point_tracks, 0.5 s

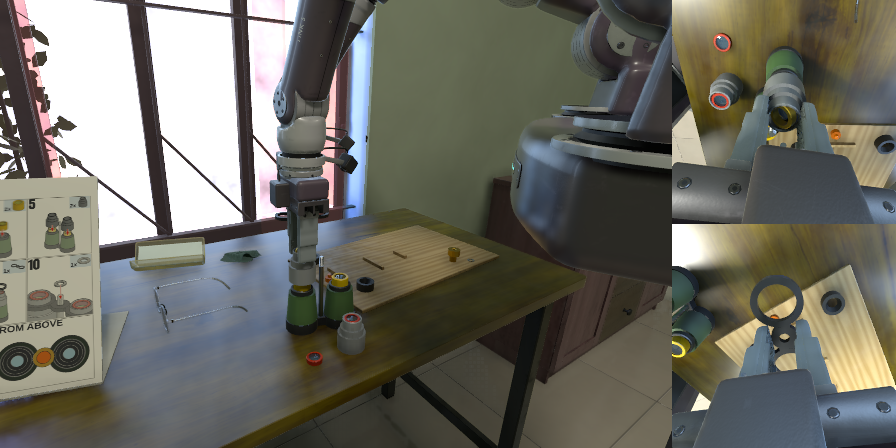R -67 -28 758, -2 94 33, -28 -32 91, 22. L -54 41 611, -2 94 33, -44 -30 84, 29. Base. Camera 382, 3 -94 -33
0: (300.3, 147.6, 0.718)
1: (303.3, 211.9, 0.738)
2: (299.1, 205.8, 0.777)
10: (300.8, 174.7, 0.571)
11: (295.9, 243.6, 0.631)
12: (307.1, 254.5, 0.590)
base: (0.000, 0.000, 0.000)

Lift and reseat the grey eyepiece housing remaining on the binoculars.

0: (300.3, 147.5, 0.718)
1: (302.1, 210.2, 0.748)
2: (300.2, 207.3, 0.766)
10: (314.5, 143.7, 0.564)
11: (311.8, 219.0, 0.611)
12: (316.9, 222.8, 0.594)
